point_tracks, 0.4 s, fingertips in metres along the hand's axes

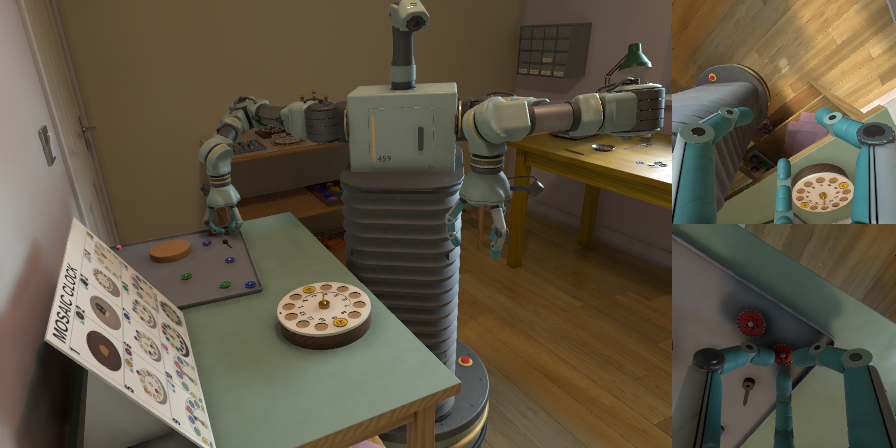R -321 23 1423, 7 92 39, 93 -19 30, 21, tips 0 -20 134, 16 9 134, -15 8 132. L 292 35 950, 6 92 39, 24 37 -90, 80, tips 0 48 147, 42 -24 147, -41 -24 146. Base. Camera 1368, -6 -92 -39
0: (221.7, 193.1, 1.376)
1: (221.1, 232.1, 1.417)
2: (234.8, 229.4, 1.429)
3 thumb: (0.000, -0.020, 0.134)
4 index: (0.016, 0.009, 0.134)
5 middle: (-0.015, 0.008, 0.132)
10: (484.5, 183.7, 0.903)
11: (494.2, 251.0, 0.905)
12: (468.6, 231.0, 0.995)
13 thumb: (0.000, 0.048, 0.147)
14 index: (0.042, -0.024, 0.147)
15 middle: (-0.041, -0.024, 0.146)
base: (0.000, 0.000, 0.000)

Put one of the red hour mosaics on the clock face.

0: (222.0, 190.9, 1.380)
1: (219.0, 230.4, 1.419)
2: (237.5, 226.8, 1.435)
3 thumb: (0.000, -0.026, 0.133)
4 index: (0.022, 0.013, 0.133)
5 middle: (-0.022, 0.012, 0.132)
10: (484.7, 183.7, 0.903)
11: (494.4, 251.0, 0.905)
12: (468.7, 231.0, 0.995)
13 thumb: (0.000, 0.048, 0.146)
14 index: (0.041, -0.024, 0.147)
15 middle: (-0.041, -0.023, 0.146)
